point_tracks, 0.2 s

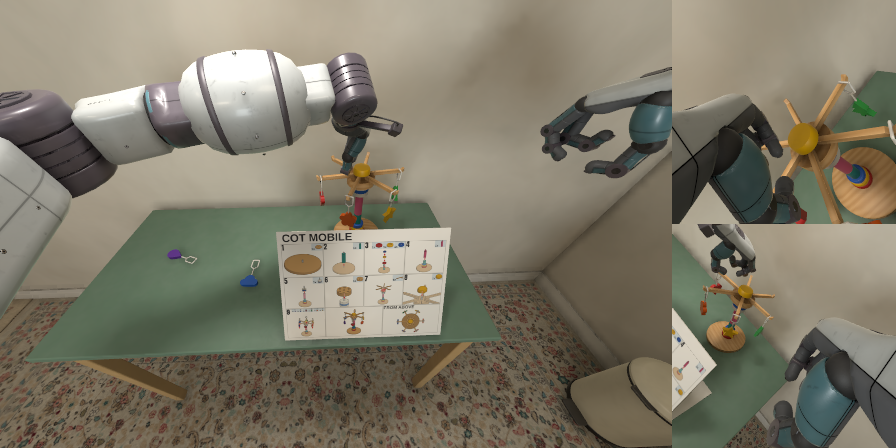R 420 -104 398, -1 73 69, -43 -62 65, 17, tips 24 32 133, 26 84 135, 9 54 93. L 36 -163 629, -18 63 75, -28 70 -65, 16, tips 24 -33 133, 25 -84 136, 9 -54 93. Base. Head -2 43. Camera 643, 0 -73 -69
0: (634.0, 87.6, 0.315)
1: (583.3, 169.5, 0.386)
2: (560.3, 160.1, 0.410)
3: (0.024, 0.032, 0.133)
4: (0.026, 0.084, 0.135)
5: (0.009, 0.054, 0.093)
10: (359.1, 123.6, 0.539)
11: (346.3, 168.4, 0.617)
12: (349.4, 161.5, 0.641)
13: (0.024, -0.033, 0.133)
14: (0.025, -0.084, 0.136)
15: (0.009, -0.054, 0.093)
base: (0.000, 0.000, 0.000)
head: (-0.042, 0.756)

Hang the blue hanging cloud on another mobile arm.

0: (633.4, 87.1, 0.315)
1: (583.1, 169.1, 0.386)
2: (560.0, 159.8, 0.410)
10: (332.3, 132.9, 0.535)
11: (325.4, 177.1, 0.615)
12: (331.5, 170.5, 0.637)
